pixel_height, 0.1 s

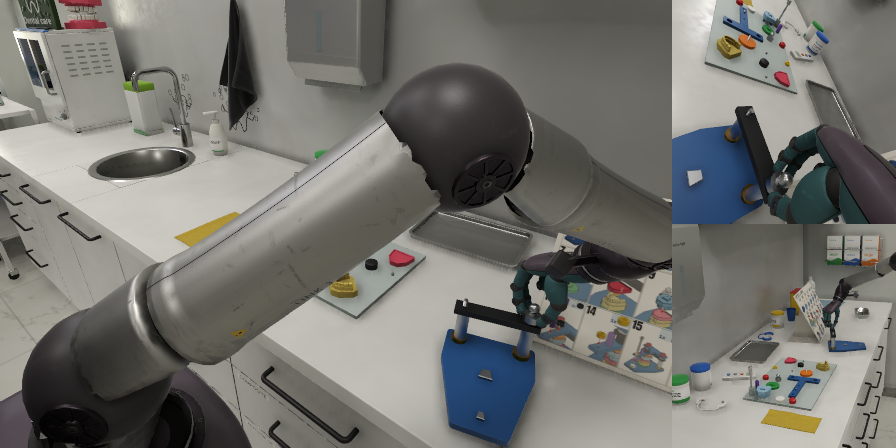R 317 439 504, 0 100 0, -31 0 95, 20, tips 15 29 123, 24 64 125, 6 64 124, -10 41 63, -21 39 57. Base. Camera 549, 0 48 88, 100 1 0

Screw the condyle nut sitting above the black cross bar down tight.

R533312112500568500485t501509499i499493499m500496499r500500498l500500498 B500500500
